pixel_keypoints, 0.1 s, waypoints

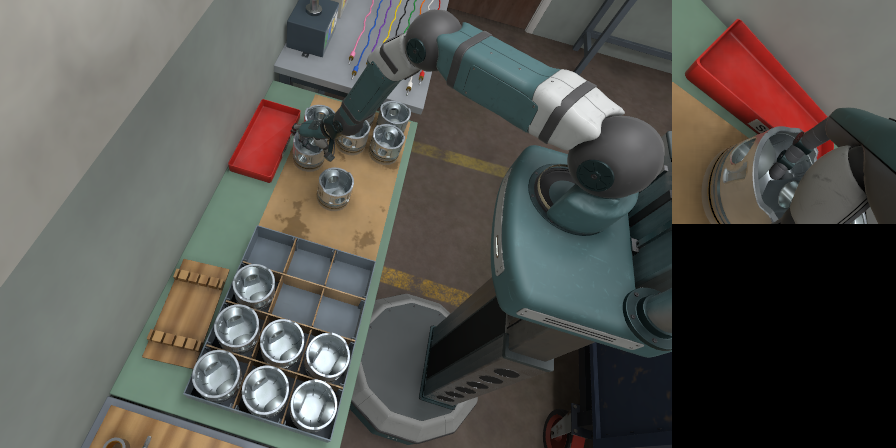R -66 -229 1274, 3 35 94, -85 -49 20, 81, tips 15 -1 124, 21 64 126, 4 126 121. Base. Camera 1069, 12 -49 -86

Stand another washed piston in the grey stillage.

R474351500488393502466376498t500512500i500505500m500469504 B500500501
